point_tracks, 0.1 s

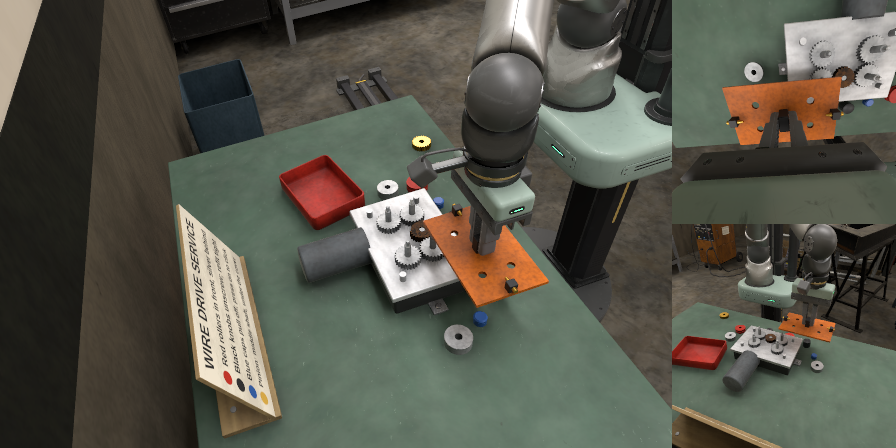R 195 21 667, 11 69 72, -29 -66 69, 14. Camera 648, -12 -69 -71
0: (491.3, 169.8, 0.581)
1: (487.8, 247.4, 0.655)
2: (475.3, 230.1, 0.678)

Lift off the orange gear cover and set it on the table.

0: (526.0, 196.7, 0.567)
1: (516.2, 269.5, 0.645)
2: (507.8, 258.4, 0.659)
